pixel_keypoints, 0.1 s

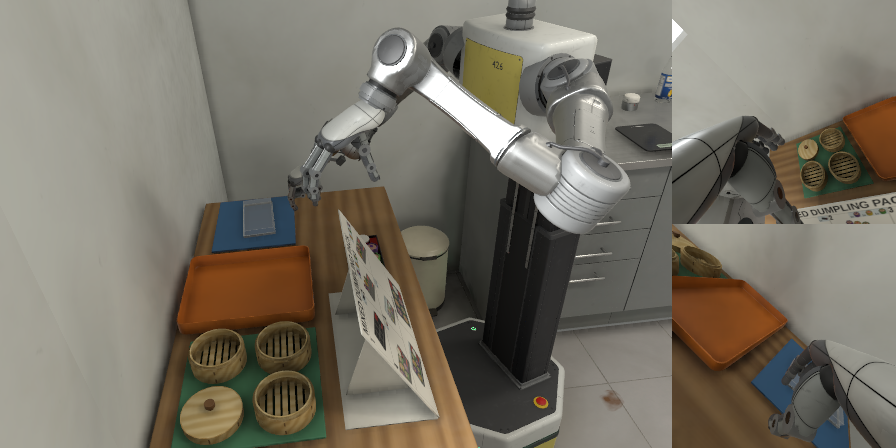R -94 -60 1578, 6 84 55, -96 19 -19, 29, tips 14 20 134, 17 82 135, 7 47 80, -11 43 71. L 11 -77 920, 6 84 55, 92 -26 29, 104, tips 9 10 133, 25 -112 135, 7 -113 135, -11 -113 131. Base. Camera 1769, -6 -84 -55

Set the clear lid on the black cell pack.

R449413514459463513447467514t500500500i500500500m500500500r500500500 L501340500536423500473447500 B500500500
